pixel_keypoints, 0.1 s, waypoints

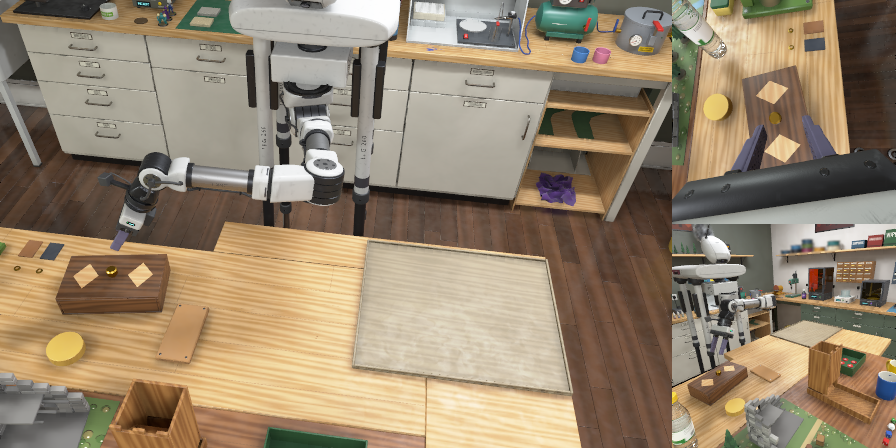R -509 29 1362, -55 63 54, -6 -68 73, 50. Base. Camera 1137, 3 -73 -68

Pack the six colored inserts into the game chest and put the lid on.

done
